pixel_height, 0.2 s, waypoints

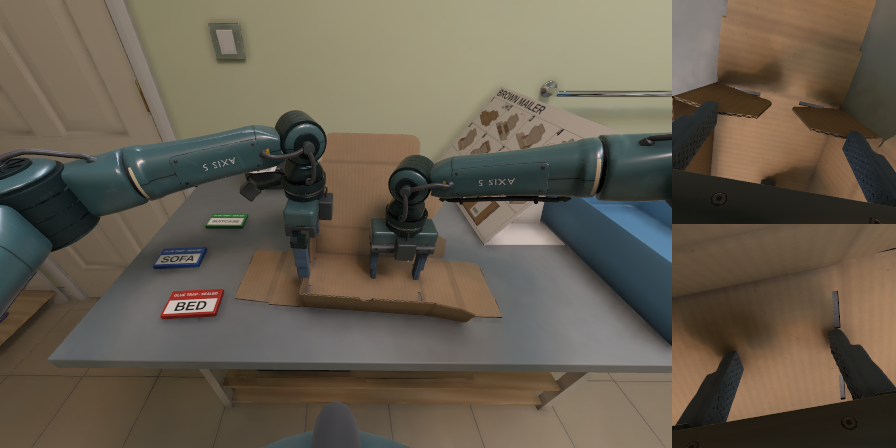R 118 398 359, 0 100 1, 100 0 -4, 74. L -50 335 364, 0 100 1, 9 -1 100, 107. Base. Head 0 38. Camera 416, 0 61 79, 100 0 0

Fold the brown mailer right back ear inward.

R405261050500503507460 L308255060498500501501 B500500500
